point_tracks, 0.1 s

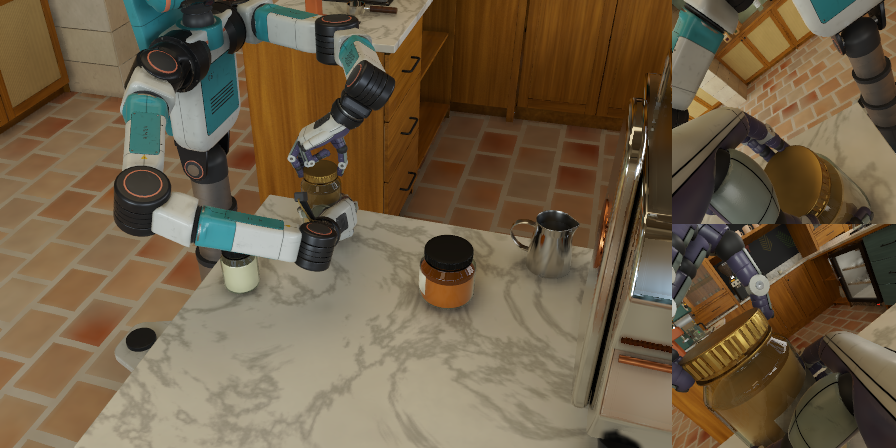R -28 -39 1506, -42 -19 89, 89 -29 36, 76, tips 17 2 123, 21 96 121, 4 91 123, -13 91 120, -28 89 104. L -32 -111 1454, 4 81 58, 99 4 -13, 62, tips 18 -8 123, 24 -87 123, 5 -85 123, -8 -29 64, -17 -31 56. Camera 909, -4 -82 -58
0: (346.4, 214.4, 1.399)
1: (300.9, 210.6, 1.489)
2: (342.0, 197.9, 1.523)
3: (0.017, 0.002, 0.123)
4: (0.021, 0.096, 0.121)
5: (0.004, 0.091, 0.123)
6: (-0.013, 0.091, 0.120)
7: (-0.028, 0.089, 0.104)
10: (315.7, 115.0, 1.384)
11: (339.2, 169.1, 1.448)
12: (299.0, 167.8, 1.459)
13: (0.018, -0.008, 0.123)
14: (0.024, -0.087, 0.123)
15: (0.005, -0.085, 0.123)
16: (-0.008, -0.029, 0.064)
17: (-0.017, -0.031, 0.056)

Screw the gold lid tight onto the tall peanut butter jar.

0: (347.4, 213.5, 1.399)
1: (304.3, 209.6, 1.490)
2: (338.7, 198.3, 1.520)
3: (0.014, 0.047, 0.111)
4: (0.021, 0.070, 0.123)
5: (0.005, 0.078, 0.123)
6: (-0.012, 0.088, 0.120)
10: (315.6, 114.3, 1.385)
11: (335.2, 168.5, 1.449)
12: (302.1, 166.8, 1.459)
13: (0.016, -0.020, 0.121)
14: (0.023, -0.080, 0.123)
15: (0.005, -0.078, 0.122)
17: (-0.016, -0.031, 0.057)
